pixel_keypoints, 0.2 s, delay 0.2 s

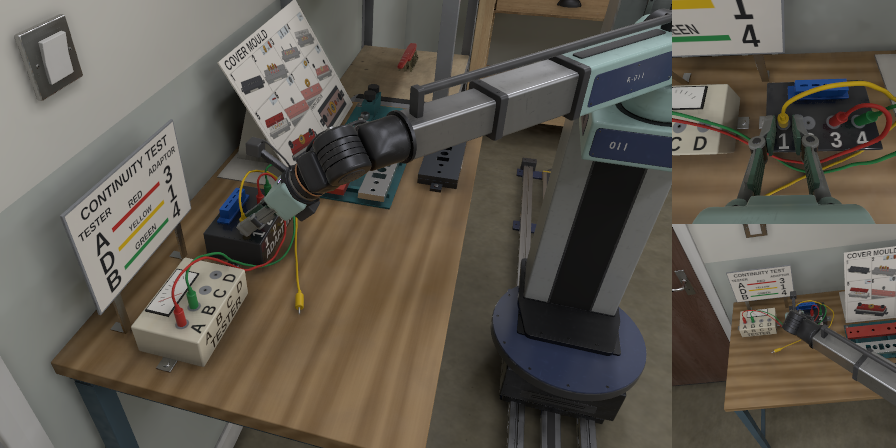R -146 -5 954, -68 42 60, 28 -60 75, 22. Base. Camera 661, -1 -79 -61

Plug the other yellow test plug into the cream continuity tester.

R463443493413503492424479496 B500500500
